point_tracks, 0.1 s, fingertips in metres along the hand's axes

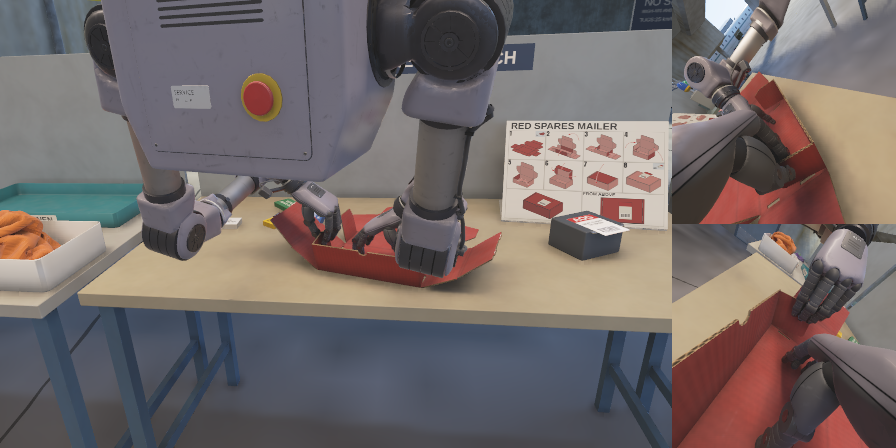R 102 88 1146, 2 92 38, -89 -15 42, 96, tips 15 -10 123, 26 103 125, 5 105 125, -16 104 122, -39 99 105. L -30 35 1143, 10 86 50, -92 -11 38, 0, tips 15 -39 124, 21 -51 125, 5 -52 126, -11 -53 123, -28 -47 109. Base. Camera 520, -4 -93 -37
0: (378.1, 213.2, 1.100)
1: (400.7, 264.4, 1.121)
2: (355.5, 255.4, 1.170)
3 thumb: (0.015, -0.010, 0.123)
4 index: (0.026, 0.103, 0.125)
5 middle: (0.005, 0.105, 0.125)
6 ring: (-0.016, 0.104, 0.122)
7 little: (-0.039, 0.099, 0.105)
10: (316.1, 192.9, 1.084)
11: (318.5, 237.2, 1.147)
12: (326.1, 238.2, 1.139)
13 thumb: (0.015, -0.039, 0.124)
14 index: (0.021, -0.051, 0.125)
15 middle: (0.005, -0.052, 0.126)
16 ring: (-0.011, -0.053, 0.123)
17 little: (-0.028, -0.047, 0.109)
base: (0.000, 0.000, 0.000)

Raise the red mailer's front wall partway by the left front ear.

0: (377.1, 219.4, 1.103)
1: (398.4, 269.8, 1.124)
2: (357.9, 262.8, 1.168)
3 thumb: (0.015, -0.005, 0.124)
5 middle: (0.005, 0.106, 0.126)
7 little: (-0.040, 0.100, 0.104)
10: (316.1, 193.4, 1.084)
11: (318.7, 237.6, 1.148)
12: (326.3, 238.6, 1.140)
13 thumb: (0.015, -0.038, 0.124)
14 index: (0.021, -0.052, 0.125)
15 middle: (0.005, -0.053, 0.126)
16 ring: (-0.011, -0.054, 0.122)
17 little: (-0.029, -0.047, 0.109)
